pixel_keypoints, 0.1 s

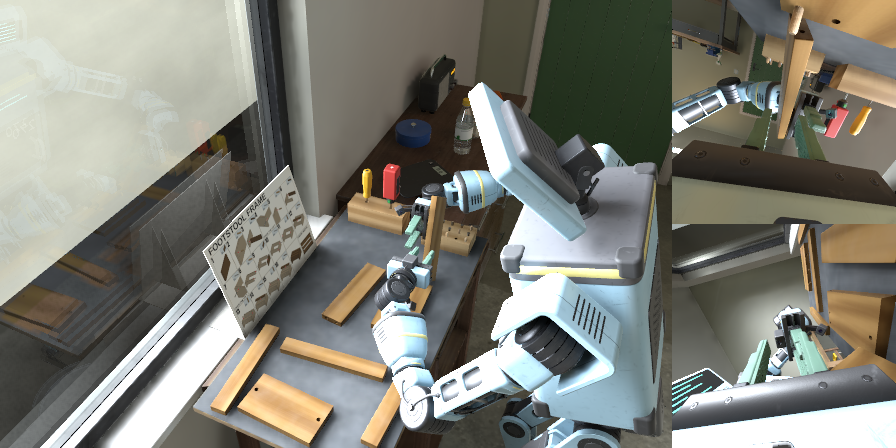R 206 39 1672, -44 57 -69, 4 78 62, 40. L 242 82 1655, 49 -48 73, -87 -22 43, 34. Base. Camera 2078, -4 -78 -62

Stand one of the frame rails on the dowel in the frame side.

R587484500573507500572532500 L566575505576544507593550505 B500500500
